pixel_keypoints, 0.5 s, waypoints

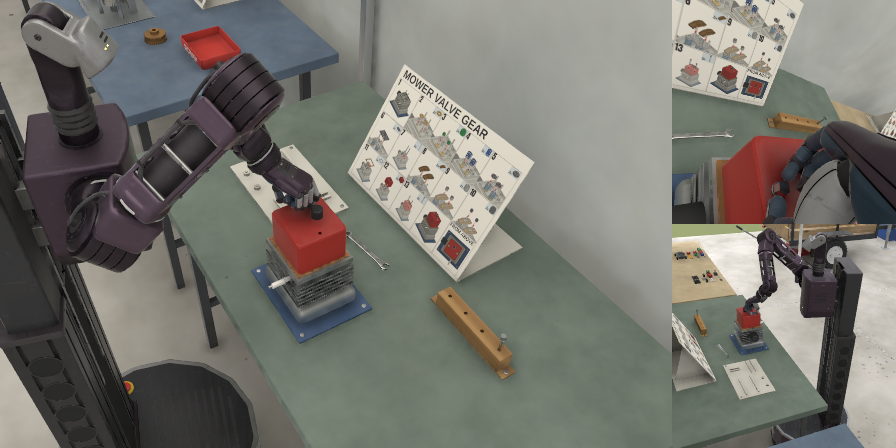R -75 -34 1276, -1 72 70, 98 15 -15, 8, tips 15 24 91, 15 53 91, 5 36 62, -8 34 55, -18 33 49. Base. Camera 1080, 1 -71 -70

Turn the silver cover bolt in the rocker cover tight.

R460399501457479492467465510t500500500i500500500m500500499r500500499l500500499 B500500500
